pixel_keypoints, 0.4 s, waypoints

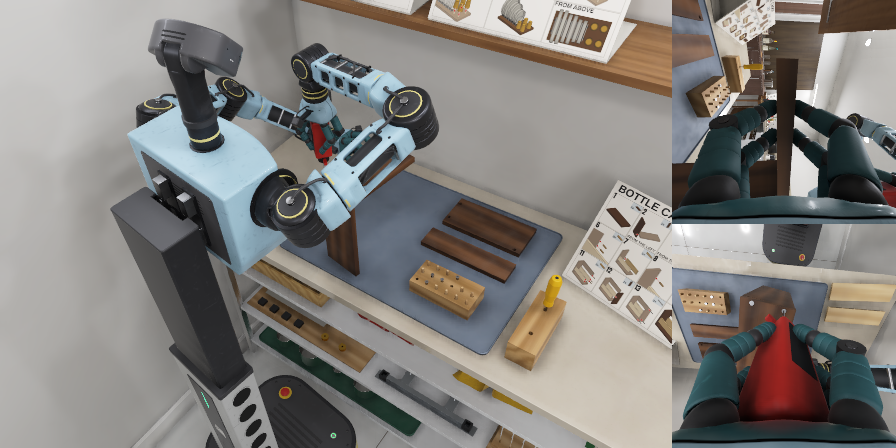R -35 -198 1422, 8 70 71, -85 -32 42, 15, tips 21 -15 128, 19 16 129, -19 16 129, -19 -18 130. L 96 -192 1613, 73 40 -56, -11 -74 -66, 8, tips 18 13 130, 19 -12 130, -19 -12 130, -19 12 130. Base. Camera 1291, -8 -70 -71

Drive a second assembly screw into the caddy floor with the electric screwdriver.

R479322504489385506482382502t497528483i500457467m500457466r500544466 L502376499533392501534400498t501470483i499543464m499544463r499455456 B500500500
